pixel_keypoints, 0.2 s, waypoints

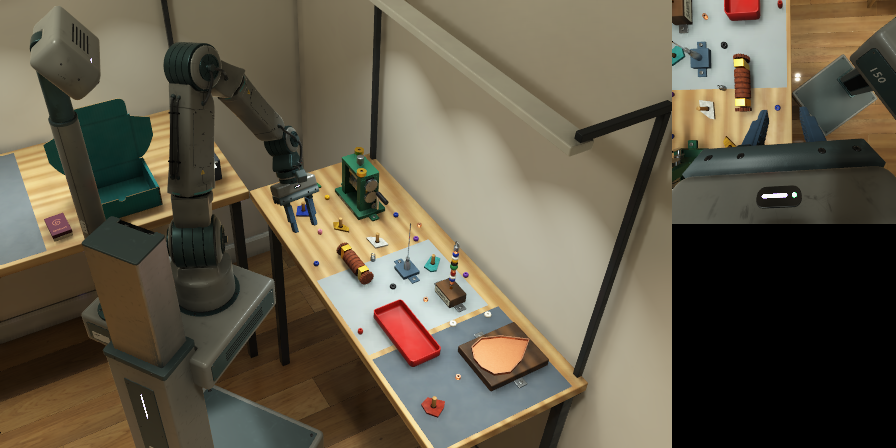R -82 0 1937, 24 92 30, -86 35 -38, 44. Base. Camera 1417, 0 -75 -66

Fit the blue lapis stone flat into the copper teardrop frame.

R447423527473478526454493523 B500500500
